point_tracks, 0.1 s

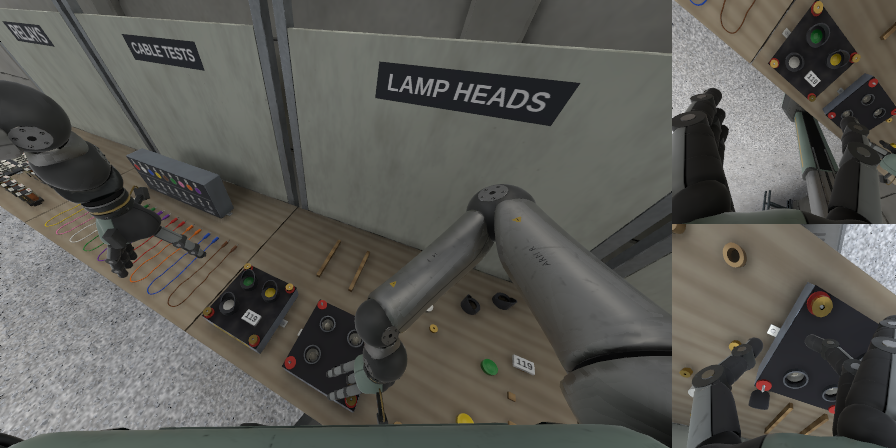R 86 395 566, 0 69 72, -99 8 -8, 47, tips 0 -33 145, 23 100 131, 0 32 147, -23 100 132. L -382 74 494, 0 69 72, 98 -13 13, 126, tips 0 76 145, 23 -74 147, 0 -74 147, -23 -74 147. Base. Camera 800, 0 -69 -73
0: (375.2, 368.9, 0.479)
1: (382.0, 377.6, 0.568)
2: (355.8, 381.1, 0.563)
3: (0.000, -0.033, 0.145)
4: (0.023, 0.100, 0.131)
5: (0.000, 0.032, 0.147)
6: (-0.023, 0.100, 0.132)
10: (124.8, 218.2, 0.408)
11: (196.8, 251.7, 0.503)
12: (125.3, 261.9, 0.485)
13: (0.000, 0.076, 0.145)
14: (0.023, -0.074, 0.147)
15: (0.000, -0.074, 0.147)
16: (-0.023, -0.074, 0.147)
base: (0.000, 0.000, 0.000)

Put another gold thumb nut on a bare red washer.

0: (388.2, 357.8, 0.504)
1: (390.7, 362.8, 0.601)
2: (369.6, 376.4, 0.580)
4: (0.023, 0.103, 0.129)
6: (-0.023, 0.102, 0.129)
10: (125.0, 217.9, 0.408)
11: (197.1, 251.5, 0.503)
12: (125.5, 261.7, 0.485)
